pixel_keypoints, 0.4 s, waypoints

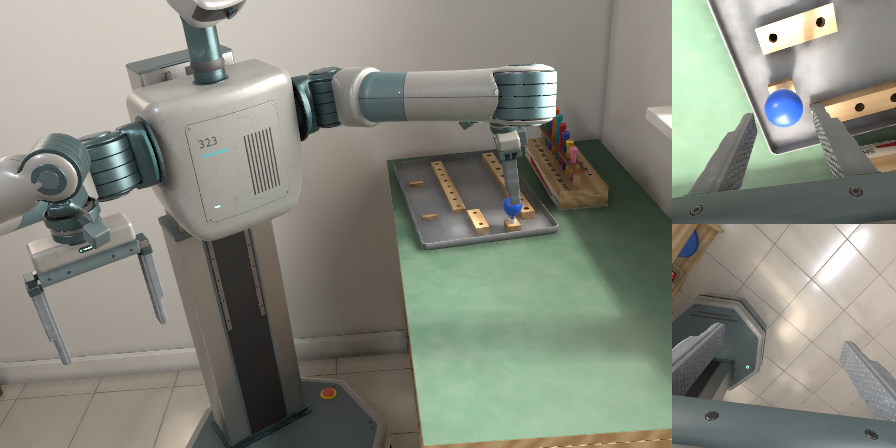R -317 155 939, 11 87 48, -84 34 -41, 128. L 422 -75 1572, 23 86 46, 9 -49 87, 62. Base. Camera 833, -12 -87 -48

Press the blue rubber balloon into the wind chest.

R254555500 L669409514672464513677488513 B500500500
